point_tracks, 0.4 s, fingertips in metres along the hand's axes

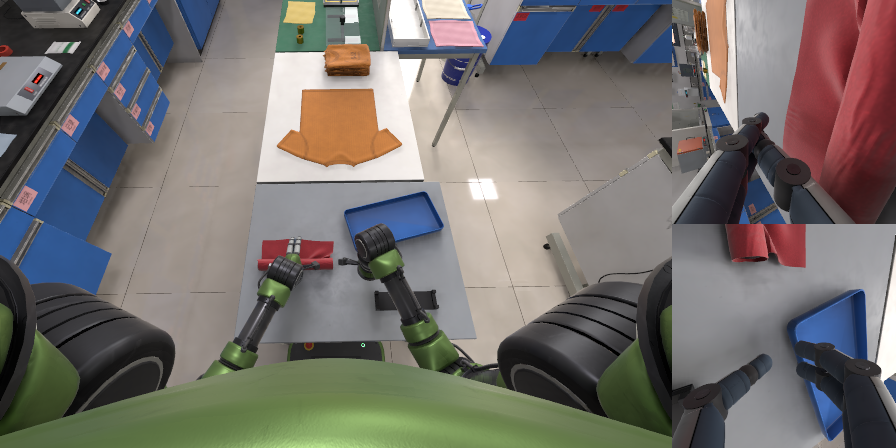R 91 109 850, -1 -2 100, -1 -100 -2, 22, tips 0 -20 146, 12 19 147, -12 19 146. L -139 83 918, -3 -48 88, 2 88 48, 0, tips 0 -26 140, 12 -24 157, -12 -23 157. Base. Head 0 63. Camera 1694, 0 -45 -89
0: (368.1, 263.3, 0.730)
1: (363.2, 263.3, 0.850)
2: (363.0, 250.3, 0.849)
3 thumb: (0.000, -0.020, 0.146)
4 index: (0.012, 0.019, 0.147)
5 middle: (-0.012, 0.019, 0.146)
10: (291.4, 268.5, 0.813)
11: (295.4, 249.1, 0.923)
12: (294.9, 244.3, 0.913)
13 thumb: (0.000, -0.026, 0.140)
14 index: (0.012, -0.024, 0.157)
15 middle: (-0.012, -0.023, 0.157)
base: (0.000, 0.000, 0.000)
head: (0.002, 1.099)

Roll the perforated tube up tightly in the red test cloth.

0: (368.0, 263.6, 0.729)
1: (363.1, 263.4, 0.850)
2: (363.0, 250.4, 0.849)
10: (290.8, 280.3, 0.797)
11: (295.0, 259.0, 0.906)
12: (294.5, 254.3, 0.897)
13 thumb: (0.000, -0.036, 0.133)
14 index: (0.012, -0.015, 0.154)
15 middle: (-0.012, -0.010, 0.153)
head: (-0.001, 1.099)
